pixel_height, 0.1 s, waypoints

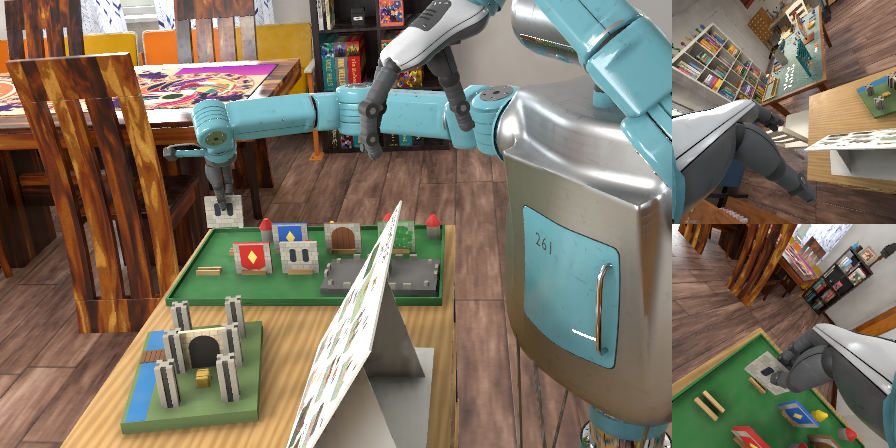R -276 597 1536, -1 100 1, -2 -1 100, 2, tips 16 38 125, 22 55 125, 5 55 126. L 67 260 829, 0 100 0, 90 0 44, 96, tips 15 12 123, 21 -106 124, 4 -106 125. Base. Camera 734, -3 40 92, 100 8 0

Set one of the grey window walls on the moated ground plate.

R195201172503468503498t501513496i499492497m500495498 L418130475500500500500 B500500500
